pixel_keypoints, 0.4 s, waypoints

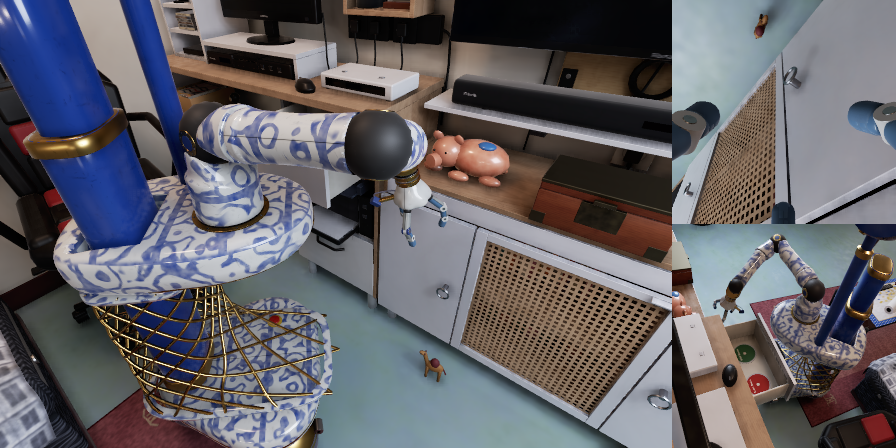R 220 9 940, 33 74 58, 50 -66 56, 92, tips 0 -54 147, 47 27 146, -47 27 146. Camera 1200, -5 -80 -60

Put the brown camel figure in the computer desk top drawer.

R582532562583603554596555560i500500500m500500500
